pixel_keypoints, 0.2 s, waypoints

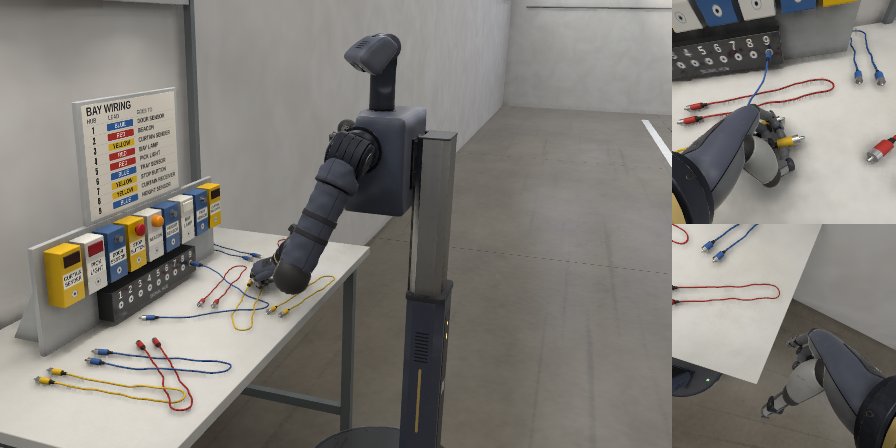R 30 -128 2483, 39 91 -11, -77 39 51, 72, tips 15 -12 123, 15 106 124, 6 43 74, -10 40 67, -22 39 60. L -220 190 2127, 1 71 70, 100 3 -4, 2, tips 18 -34 105, 20 -58 107, 7 -44 68, -10 -41 61, -21 -39 55. Base. Camera 803, 2 -96 -29

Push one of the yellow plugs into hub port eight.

R495403500516440501499454499t500500500i500500500m500500500r500500500l500500500 L426540496431578497427578497t501492497i500508496m500500497r500500498l500499499
